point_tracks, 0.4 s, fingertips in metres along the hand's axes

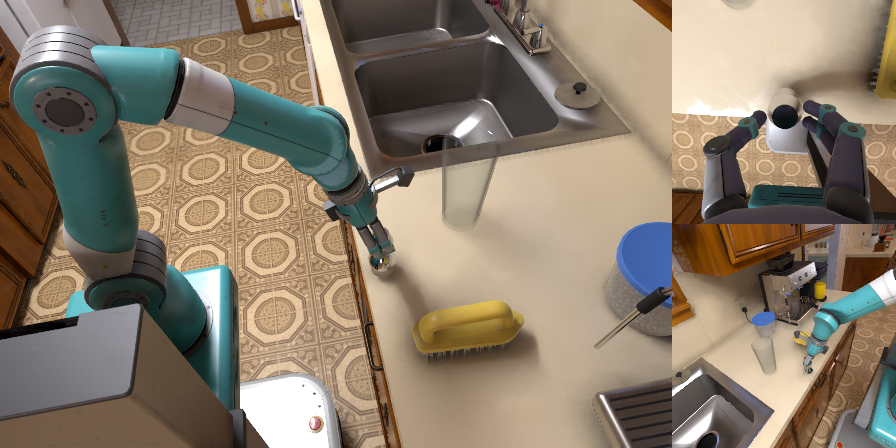R 67 18 746, 39 53 75, 25 73 -64, 37, tips 0 -25 122, 10 26 123, -10 26 123. Camera 678, -10 -64 -77
0: (349.0, 190.5, 0.656)
1: (371.9, 221.7, 0.764)
2: (382.8, 248.3, 0.728)
3 thumb: (0.000, -0.025, 0.122)
4 index: (0.010, 0.026, 0.123)
5 middle: (-0.010, 0.026, 0.123)

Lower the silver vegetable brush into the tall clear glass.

0: (349.9, 193.5, 0.660)
1: (374.4, 228.2, 0.763)
2: (381.7, 246.1, 0.738)
4 index: (0.010, 0.024, 0.124)
5 middle: (-0.010, 0.019, 0.123)
